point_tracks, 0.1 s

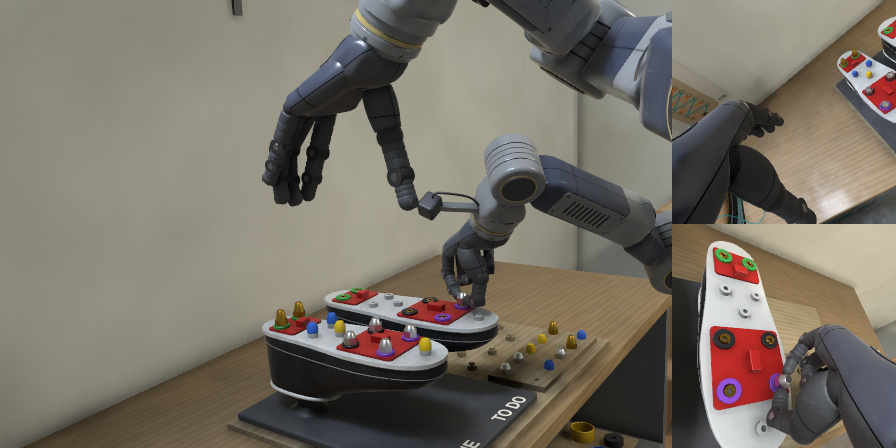R 185 115 1010, 6 97 21, -27 -19 94, 9, tips 18 30 106, 19 63 108, 6 45 63, -10 43 56, -22 42 51. L 14 -28 626, 7 98 20, 77 8 -64, 96, tips 15 12 123, 21 -106 124, 4 -106 125, -13 -107 122, -28 -104 102. Base. Camera 482, -6 -98 -20
0: (462.0, 221.9, 0.985)
1: (468.7, 306.7, 0.997)
2: (459.6, 300.7, 1.024)
3: (0.018, 0.030, 0.106)
4: (0.019, 0.063, 0.108)
5: (0.006, 0.045, 0.063)
6: (-0.010, 0.043, 0.056)
7: (-0.022, 0.042, 0.051)
10: (342.3, 52.9, 0.602)
11: (405.2, 195.3, 0.589)
12: (302.6, 188.5, 0.663)
13: (0.015, 0.012, 0.123)
14: (0.021, -0.106, 0.124)
15: (0.004, -0.106, 0.125)
16: (-0.013, -0.107, 0.122)
17: (-0.028, -0.104, 0.102)
base: (0.000, 0.000, 0.000)

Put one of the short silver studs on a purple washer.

0: (461.9, 221.9, 0.985)
1: (468.9, 307.0, 0.996)
2: (459.1, 300.5, 1.025)
3: (0.018, 0.029, 0.107)
4: (0.019, 0.064, 0.108)
5: (0.006, 0.045, 0.065)
6: (-0.010, 0.043, 0.057)
10: (342.1, 53.1, 0.602)
11: (404.9, 195.4, 0.589)
12: (302.5, 188.6, 0.663)
